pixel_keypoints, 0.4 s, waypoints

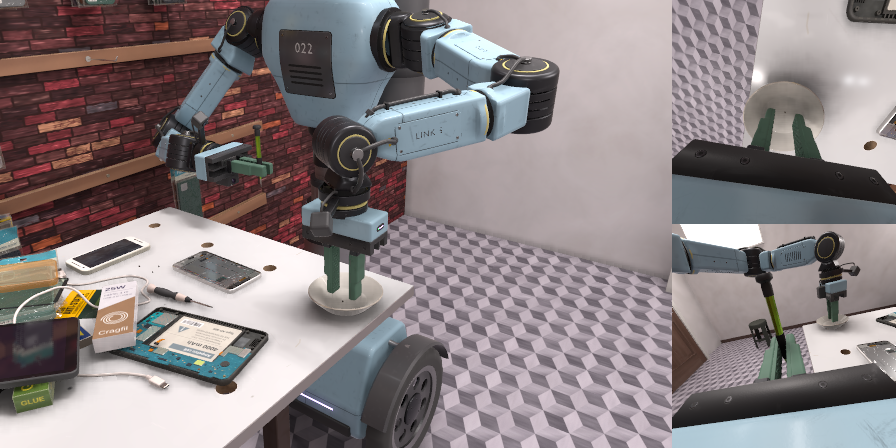R -136 -102 1022, 84 21 -50, -54 34 -77, 8. L 12 90 791, 1 92 40, -84 -21 51, 26. Camera 427, 0 -92 -39

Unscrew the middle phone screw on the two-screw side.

R380403500431415497423419503 L490420520477530520505542517
